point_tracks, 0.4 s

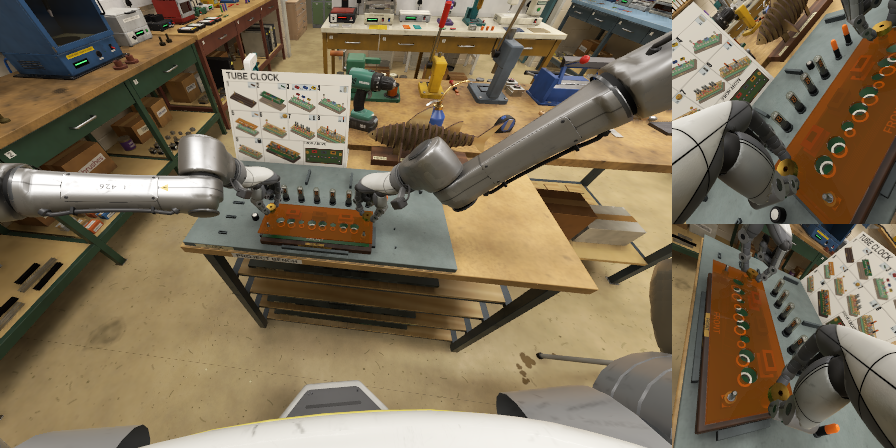R 84 -26 634, -1 64 76, -74 -52 43, 8, tips 16 33 134, 19 66 134, 7 47 74, -11 44 65. L -178 -47 652, -2 65 76, -54 63 -55, 7, tips 16 -34 134, 18 -68 135, 7 -47 74, -11 -44 66. Base. Head -4 50. Camera 555, 0 -64 -77
0: (372.3, 177.6, 0.542)
1: (370.8, 215.9, 0.628)
2: (362.5, 210.6, 0.640)
3: (0.016, 0.033, 0.134)
4: (0.019, 0.066, 0.134)
5: (0.007, 0.047, 0.074)
6: (-0.011, 0.044, 0.065)
10: (260.3, 169.7, 0.561)
11: (266.6, 208.6, 0.644)
12: (273.4, 202.8, 0.659)
13: (0.016, -0.034, 0.134)
14: (0.018, -0.068, 0.135)
15: (0.007, -0.047, 0.074)
16: (-0.011, -0.044, 0.066)
base: (0.000, 0.000, 0.000)
head: (-0.071, 0.868)

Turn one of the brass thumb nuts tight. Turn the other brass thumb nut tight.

0: (372.3, 177.6, 0.540)
1: (367.8, 216.1, 0.626)
2: (366.1, 210.5, 0.639)
3: (0.018, 0.049, 0.129)
4: (0.019, 0.055, 0.131)
5: (0.007, 0.047, 0.069)
6: (-0.011, 0.046, 0.060)
10: (259.3, 169.1, 0.561)
11: (266.1, 205.8, 0.650)
12: (273.4, 204.2, 0.654)
13: (0.017, -0.049, 0.129)
14: (0.019, -0.052, 0.130)
15: (0.007, -0.047, 0.069)
16: (-0.011, -0.046, 0.061)
